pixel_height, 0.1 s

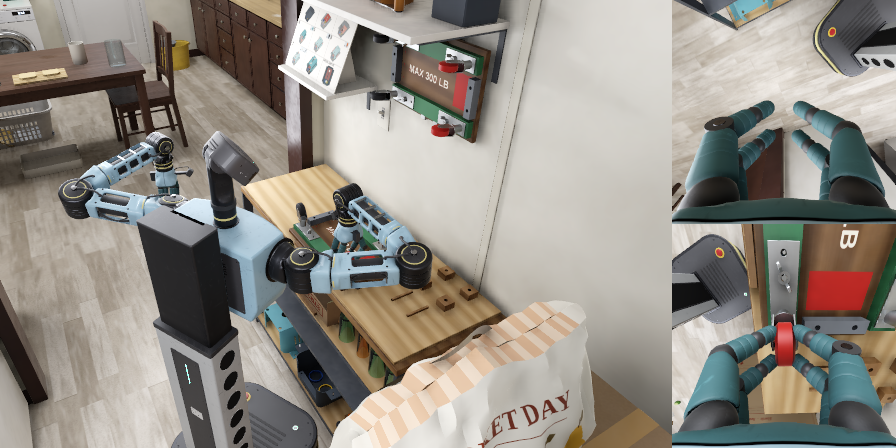R 47 1003 1282, 3 100 2, 85 -3 52, 12, tips 18 -13 129, 19 15 131, -19 15 130, -19 -14 130. L -563 965 1534, 0 100 0, 15 0 -99, 19, tips 18 17 131, 19 -18 131, -19 -18 131, -19 17 131. Base. Camera 1129, 0 57 82, 100 -1 0

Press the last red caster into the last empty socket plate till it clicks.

R348257122500500500488t500538472i500448440m500450443r500549446 L170201164500500500499t500499500i500500500m500500500r500500500 B500500500
